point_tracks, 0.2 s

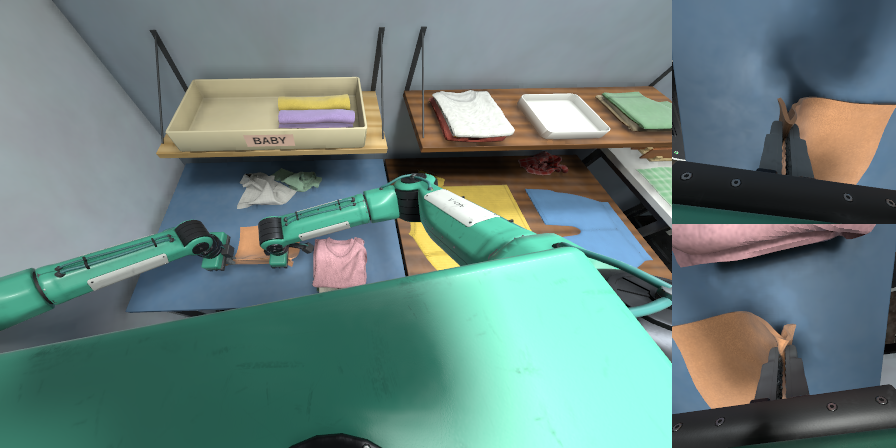R -176 119 769, -6 45 89, 3 89 -45, 5. L -358 125 767, 5 43 90, -3 -90 43, 5. Base. Camera 807, 0 -50 -87
0: (277.8, 244.9, 0.662)
1: (284.0, 254.2, 0.775)
2: (283.4, 261.2, 0.764)
10: (211.4, 247.8, 0.659)
11: (231.1, 255.9, 0.773)
12: (229.9, 263.0, 0.762)
base: (0.000, 0.000, 0.000)

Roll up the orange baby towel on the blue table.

0: (274.9, 241.5, 0.624)
1: (282.3, 250.9, 0.737)
2: (281.7, 258.1, 0.727)
10: (204.4, 244.4, 0.620)
11: (226.3, 252.6, 0.735)
12: (225.1, 259.9, 0.725)
